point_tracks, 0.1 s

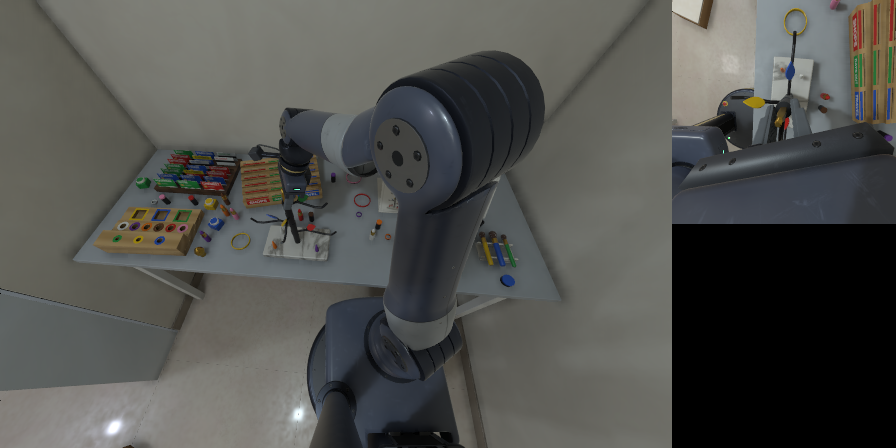R -137 -62 619, -29 59 75, -29 -81 51, 21. Base. Camera 742, 0 -54 -84
0: (292.0, 166.8, 0.529)
1: (286.9, 206.3, 0.608)
2: (284.3, 194.9, 0.630)
base: (0.000, 0.000, 0.000)

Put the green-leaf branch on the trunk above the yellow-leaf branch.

0: (292.4, 168.2, 0.533)
1: (287.1, 206.4, 0.614)
2: (284.8, 196.7, 0.633)
